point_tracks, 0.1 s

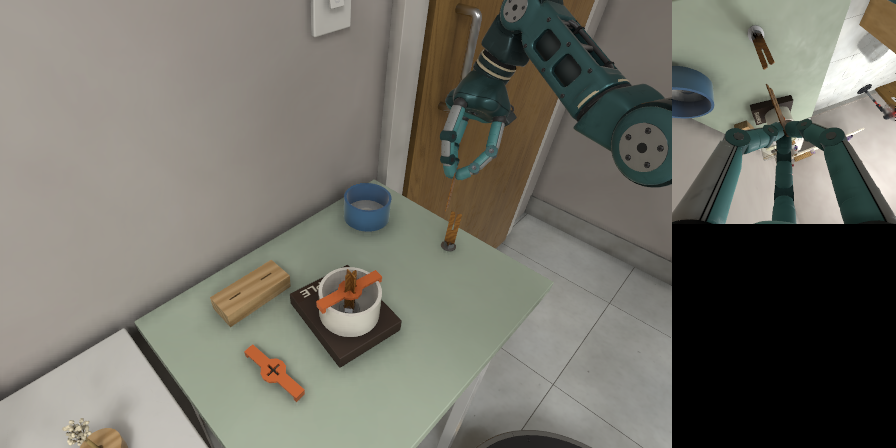R 189 -87 680, -32 95 5, 15 10 -98, 0, tips 0 -7 152, 9 5 151, -6 3 152. Camera 558, 1 -75 -66
0: (479.0, 96.3, 0.674)
1: (451.0, 168.6, 0.690)
2: (456.2, 168.3, 0.670)
3: (0.000, -0.007, 0.152)
4: (0.009, 0.005, 0.151)
5: (-0.006, 0.003, 0.152)

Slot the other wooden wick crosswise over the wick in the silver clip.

0: (488.3, 97.0, 0.683)
1: (461.4, 168.6, 0.698)
2: (467.1, 168.3, 0.679)
3: (0.000, 0.000, 0.148)
4: (-0.001, 0.000, 0.146)
5: (0.004, -0.002, 0.146)
